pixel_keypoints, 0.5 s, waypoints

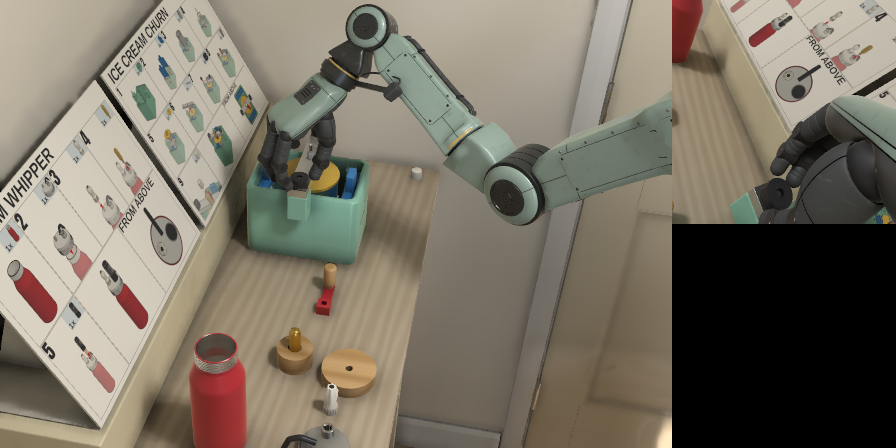R -60 -81 1550, -7 80 60, -89 23 -40, 34, tips 19 29 149, 30 83 150, 8 82 150, -13 49 79. Camera 1068, 4 -80 -60

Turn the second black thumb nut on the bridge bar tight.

R466329500471416502455433497t500508499i500496500m500493499r500500500
